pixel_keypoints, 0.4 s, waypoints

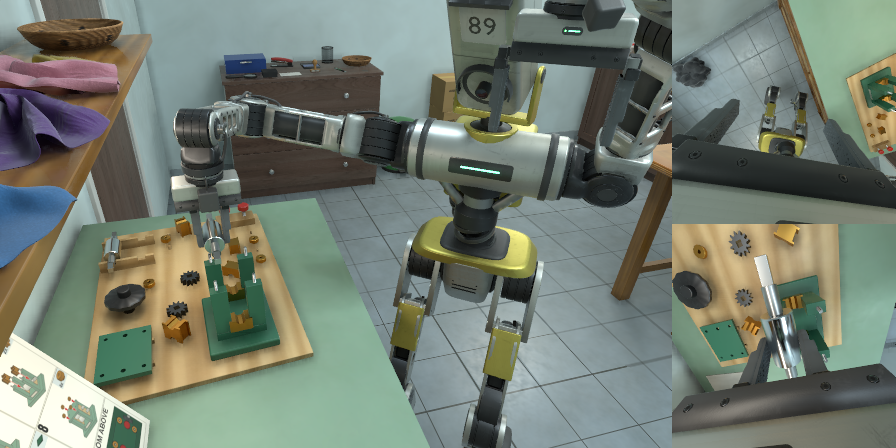R -225 25 858, -1 86 51, 95 -16 28, 36. L 247 -113 540, 0 86 51, -91 -21 35, 110. Base. Camera 1486, 0 -86 -51

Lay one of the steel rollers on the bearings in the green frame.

R387468493382558495407551492 L737185500 B500500500
